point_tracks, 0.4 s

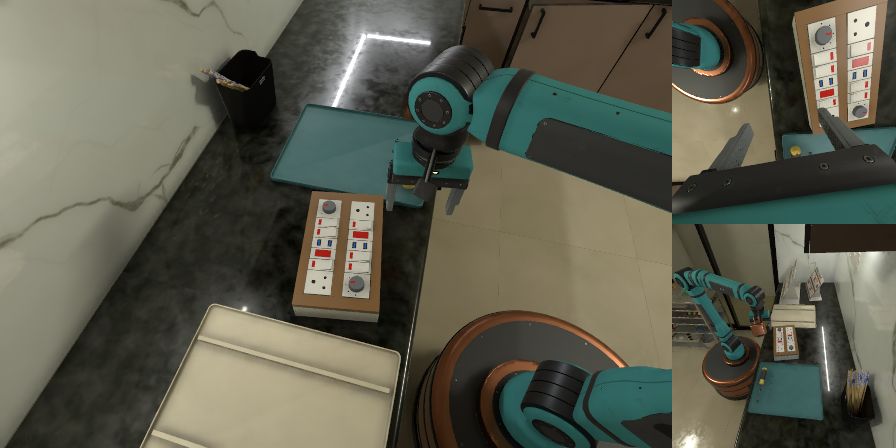R 144 -33 631, 2 57 82, -99 -8 8, 90. Base. Camera 692, -3 -57 -82
0: (432.7, 152.7, 0.532)
1: (451.5, 205.9, 0.627)
2: (386.5, 201.3, 0.635)
base: (0.000, 0.000, 0.000)

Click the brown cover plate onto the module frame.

0: (450.8, 147.6, 0.523)
1: (467.5, 202.1, 0.617)
2: (401.3, 197.8, 0.626)
